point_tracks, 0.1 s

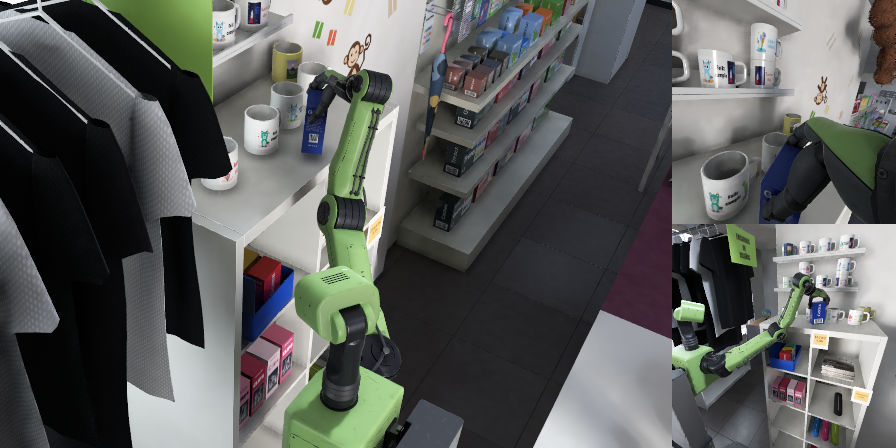R -54 -280 1888, -60 50 62, -3 -79 61, 75, tips 15 1 125, 20 91 125, 4 89 125, -13 87 122. Camera 2550, 9 -80 -60
0: (342.9, 71.5, 1.813)
1: (312.0, 117.7, 1.859)
2: (311.5, 89.3, 1.917)
3: (0.015, 0.001, 0.125)
4: (0.020, 0.091, 0.125)
5: (0.004, 0.089, 0.125)
6: (-0.013, 0.087, 0.122)

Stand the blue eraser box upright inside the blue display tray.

0: (343.9, 70.7, 1.807)
1: (312.3, 113.6, 1.861)
2: (312.9, 89.0, 1.908)
3: (0.017, 0.032, 0.123)
4: (0.020, 0.070, 0.124)
5: (0.004, 0.083, 0.124)
6: (-0.012, 0.084, 0.121)
